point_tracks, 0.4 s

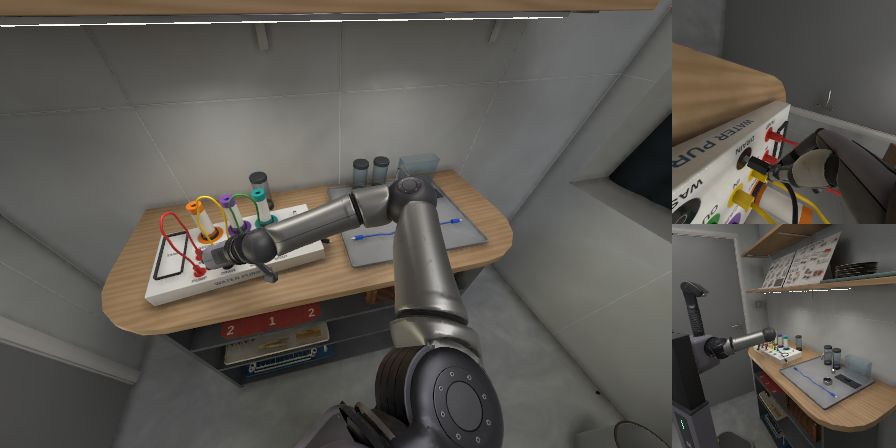R -291 80 574, -35 -2 94, -89 32 -33, 0, tips 13 35 106, 14 43 106, 6 38 53, -8 36 47. Base. Head -43 45. Camera 1411, 0 -71 -70
0: (214.3, 263.4, 0.462)
1: (225.6, 253.0, 0.578)
2: (217.3, 255.8, 0.571)
3: (0.013, 0.035, 0.106)
4: (0.014, 0.043, 0.106)
5: (0.006, 0.038, 0.053)
6: (-0.008, 0.036, 0.047)
base: (0.000, 0.000, 0.000)
head: (-0.742, 0.780)

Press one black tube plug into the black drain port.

0: (219.0, 269.0, 0.479)
1: (229.2, 258.0, 0.595)
2: (221.3, 260.8, 0.588)
3: (0.015, 0.058, 0.096)
4: (0.018, 0.021, 0.096)
5: (0.006, 0.037, 0.053)
